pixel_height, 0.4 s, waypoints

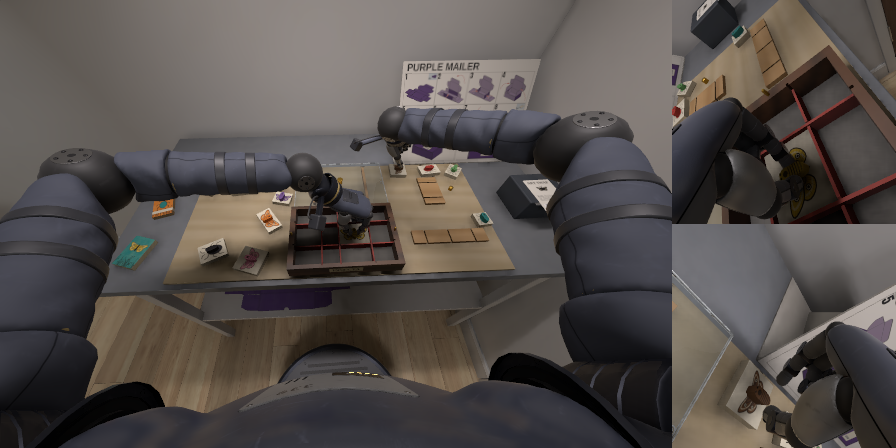R 203 465 586, 43 90 0, 1 0 100, 12, tips 15 27 123, 16 65 125, 6 43 74, -10 40 66, -22 40 59. L 49 481 323, 3 100 1, -100 3 -9, 2, tips 16 -34 124, 16 -56 125, 6 -45 62, -10 -43 56, -22 -42 51. Base. Camera 525, 0 81 58, 100 0 0

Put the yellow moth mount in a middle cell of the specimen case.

R398161051500500500493t500504501i500495501m500500501r500500501l500499500 L354230044500500500498t501496499i500503499m500500500r500500500l500500500 B500500500
